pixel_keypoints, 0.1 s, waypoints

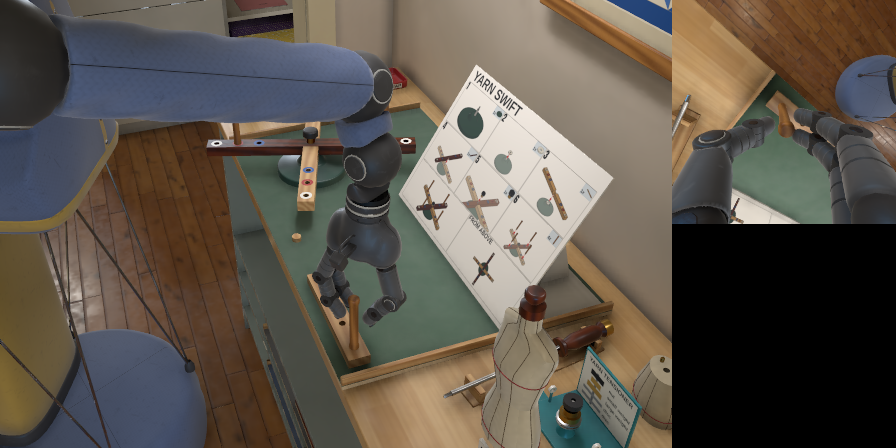R 33 125 1103, -5 80 59, -83 -37 42, 23, tips 0 -23 176, 15 22 178, -15 22 178. Camera 862, -2 -80 -60

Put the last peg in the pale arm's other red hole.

R525532501530632502510617501t500501500i500499500m500498500
